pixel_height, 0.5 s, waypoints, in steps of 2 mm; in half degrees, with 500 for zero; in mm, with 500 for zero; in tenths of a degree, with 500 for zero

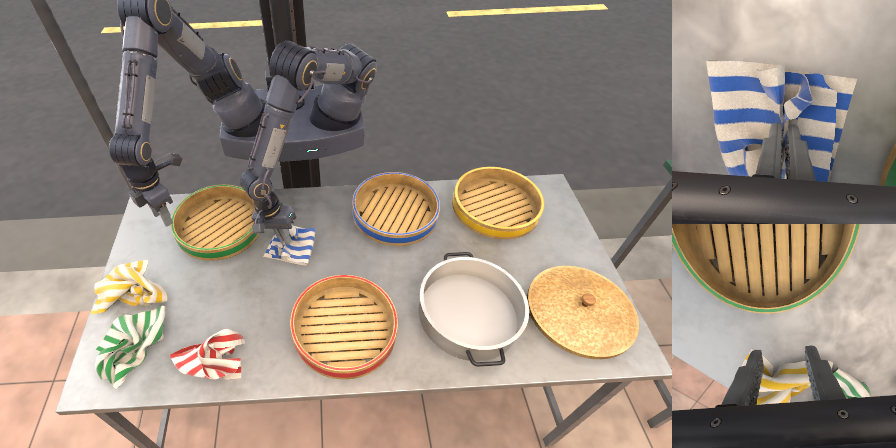R -476 865 782, 0 100 0, 74 0 -68, 40. L -173 1029 829, 25 97 -6, -93 25 25, 4. Base. Camera 1796, -2 76 65, 100 2 0

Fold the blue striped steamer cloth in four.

R161215465 L284237387501499505522 B500500500
